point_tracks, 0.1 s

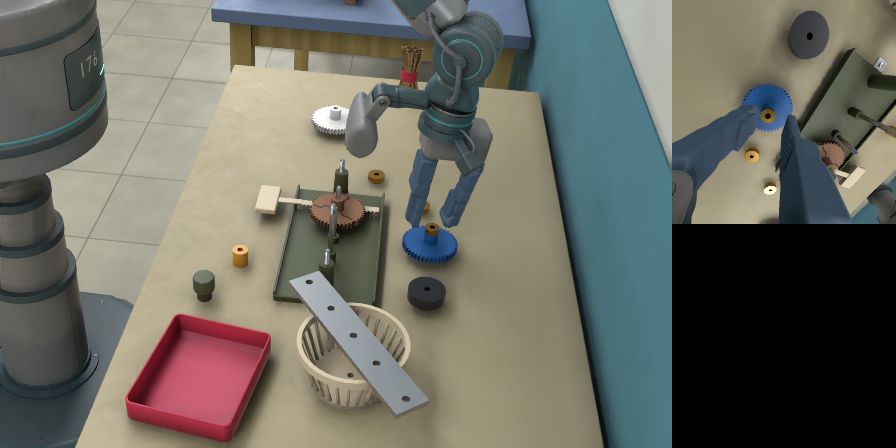R 113 -13 1201, -19 80 58, -98 -9 -19, 32. Camera 771, 5 -80 -60
0: (440.3, 138.5, 1.131)
1: (436.1, 215.3, 1.206)
2: (399.4, 211.9, 1.196)

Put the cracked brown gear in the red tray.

0: (416.1, 112.6, 1.124)
1: (414.1, 191.1, 1.199)
2: (377.3, 188.9, 1.187)
